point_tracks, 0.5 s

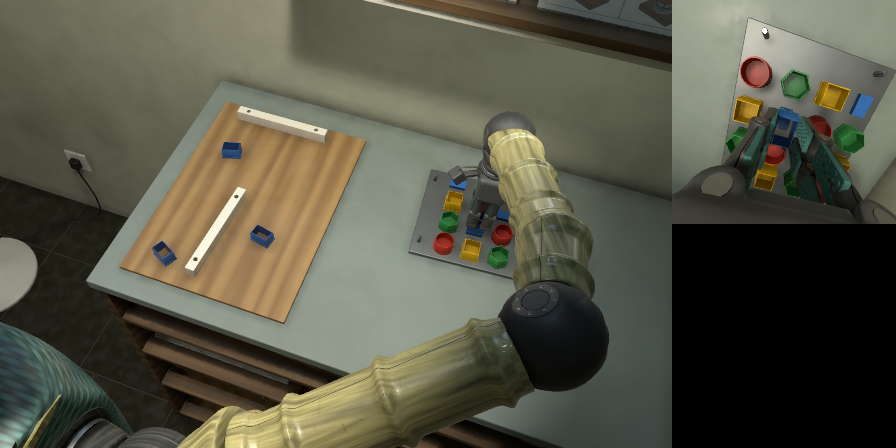R 293 -20 1255, -1 56 83, 28 -79 54, 26. Base. Camera 1091, 1 -57 -82
0: (493.6, 176.1, 1.156)
1: (478.3, 222.3, 1.242)
2: (482.0, 204.2, 1.267)
base: (0.000, 0.000, 0.000)

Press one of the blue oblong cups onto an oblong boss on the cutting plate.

0: (491.7, 182.2, 1.169)
1: (477.1, 225.3, 1.259)
2: (480.2, 211.2, 1.279)
